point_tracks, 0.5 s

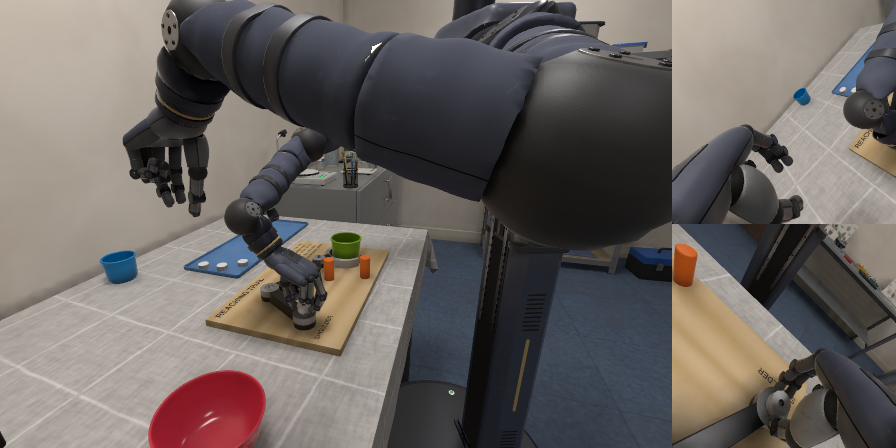R -70 171 699, 2 95 32, 98 4 -18, 25, tips 15 28 124, 24 68 125, 6 68 125, -10 40 66, -21 39 59. L -209 -32 452, -9 91 40, 78 31 -54, 35, tips 15 -21 125, 24 -72 126, 6 -72 126, -10 -40 66, -21 -39 60. Base. Camera 1185, -2 -95 -32
0: (298.9, 251.3, 0.661)
1: (291.7, 302.5, 0.703)
2: (312.2, 304.3, 0.695)
3: (0.015, 0.028, 0.124)
4: (0.024, 0.068, 0.125)
5: (0.006, 0.068, 0.125)
6: (-0.010, 0.040, 0.066)
7: (-0.021, 0.039, 0.059)
10: (173.2, 107.4, 0.404)
11: (193.9, 205.2, 0.437)
12: (172.5, 194.1, 0.467)
13: (0.015, -0.021, 0.125)
14: (0.024, -0.072, 0.126)
15: (0.006, -0.072, 0.126)
16: (-0.010, -0.040, 0.066)
17: (-0.021, -0.039, 0.060)
base: (0.000, 0.000, 0.000)

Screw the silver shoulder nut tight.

0: (298.8, 251.5, 0.661)
1: (296.0, 302.2, 0.704)
2: (307.6, 304.8, 0.694)
3: (0.016, 0.042, 0.120)
4: (0.023, 0.060, 0.124)
5: (0.006, 0.059, 0.123)
6: (-0.010, 0.040, 0.061)
7: (-0.020, 0.040, 0.055)
10: (173.2, 107.3, 0.404)
11: (193.9, 205.1, 0.437)
12: (172.6, 194.0, 0.467)
15: (0.006, -0.072, 0.125)
16: (-0.010, -0.041, 0.065)
